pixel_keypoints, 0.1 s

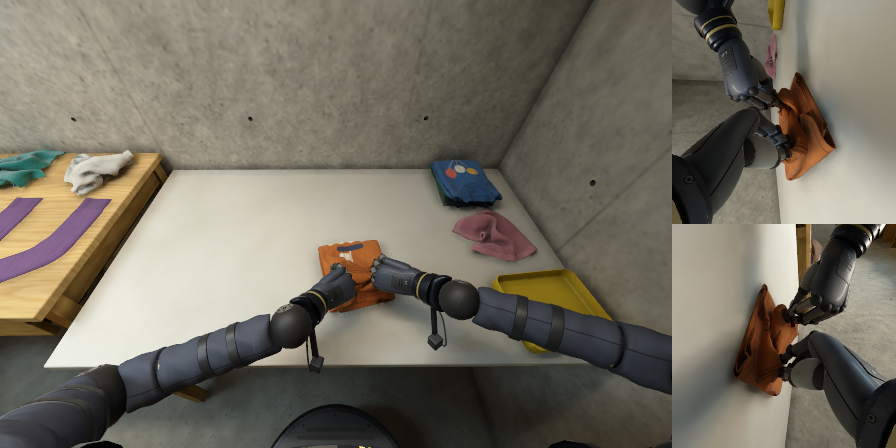R 120 127 682, -4 -9 100, -99 -13 -5, 0, tips 14 49 124, 24 58 127, 4 46 125, -12 47 121, -27 49 109. L -1 147 664, -12 -8 99, -95 29 -10, 0, tips 13 -43 124, 23 -52 126, 6 -48 126, -13 -46 122, -27 -49 109. Base. Head 0 49. Camera 647, 0 -66 -75

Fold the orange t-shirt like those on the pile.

R556593500549571500540570500t504525487i496481492m501496497r499504501l499504501 L506609500t505472485i497518492m499507495r500495500l499496501 B500500500
